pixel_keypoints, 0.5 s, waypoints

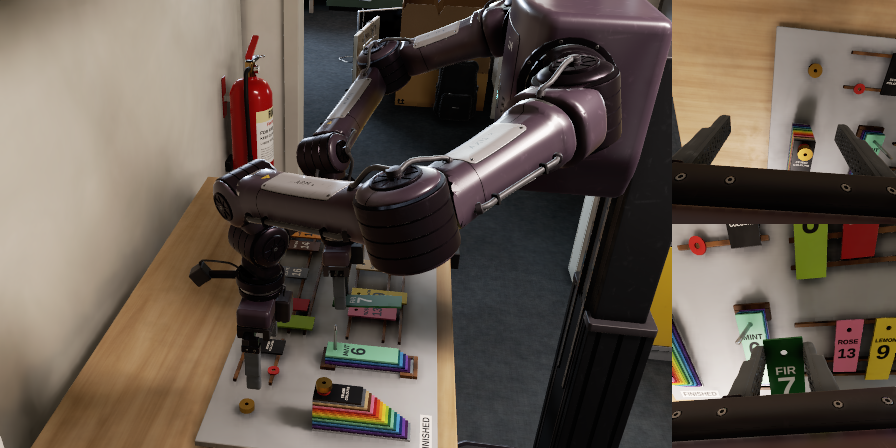R 11 137 1294, 5 90 42, 12 -43 90, 39. L -112 198 1042, -3 86 50, 12 -50 86, 110. Base. Camera 1632, 3 -86 -50

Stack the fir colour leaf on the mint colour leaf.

R496552468497650469501627466 B500500500
